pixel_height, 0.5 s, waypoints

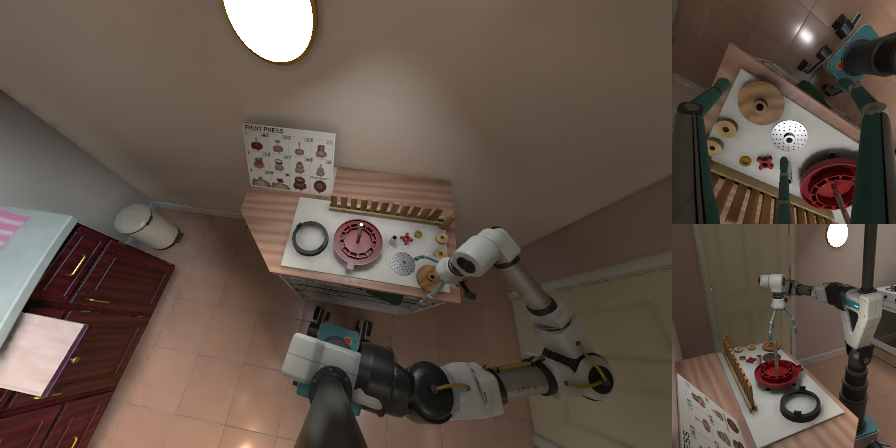R 341 824 175, 0 100 0, -99 0 10, 175, tips 0 -95 200, 82 47 200, -82 47 200. Base. Camera 946, -1 89 45, 100 1 0

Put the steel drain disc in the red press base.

R427275135500500500459t500523500i480489500m519489500 B500500500
